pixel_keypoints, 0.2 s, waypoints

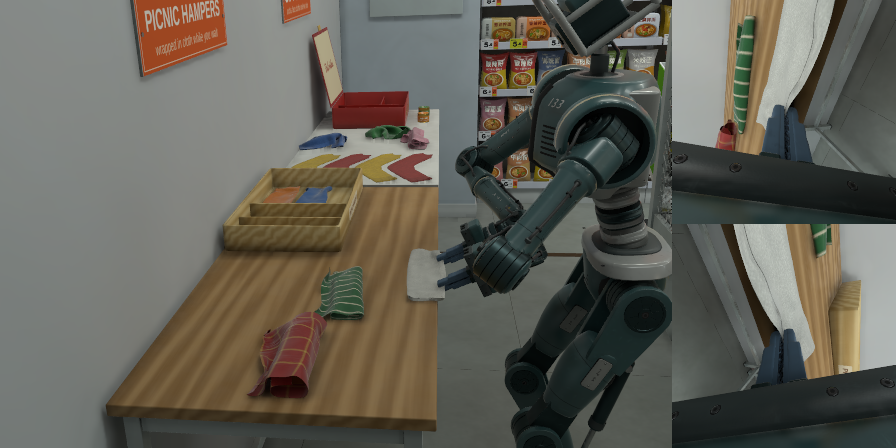R 266 88 1777, -87 41 27, -47 -85 -24, 2. L 247 139 1631, -87 39 29, 46 85 25, 2. Base. Camera 706, -4 -94 -34

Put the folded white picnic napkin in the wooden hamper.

R647513497605547497602540498 L653550497606585497603576498 B500500500
